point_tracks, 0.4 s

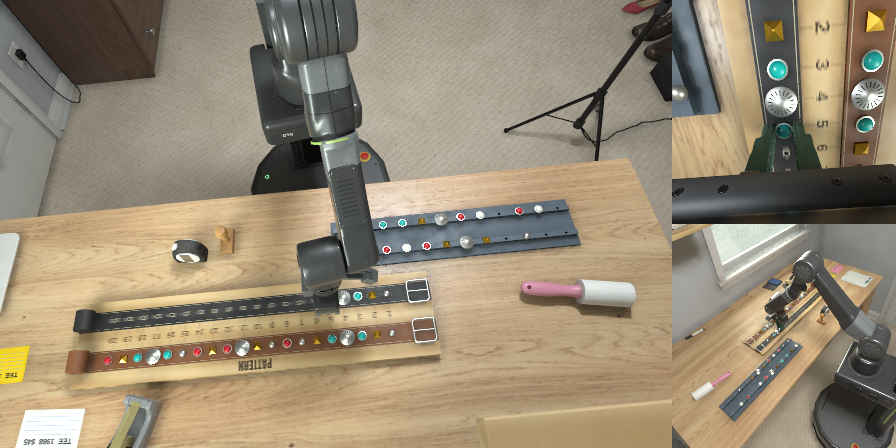R -16 160 910, 5 43 90, 8 90 -43, 19. Base. Camera 928, -5 -43 -90
0: (323.3, 279.7, 0.802)
1: (326.7, 288.3, 0.919)
2: (328.1, 305.9, 0.902)
base: (0.000, 0.000, 0.000)

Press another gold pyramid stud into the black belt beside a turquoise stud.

0: (323.5, 278.8, 0.798)
1: (326.6, 284.6, 0.918)
2: (328.6, 308.3, 0.895)
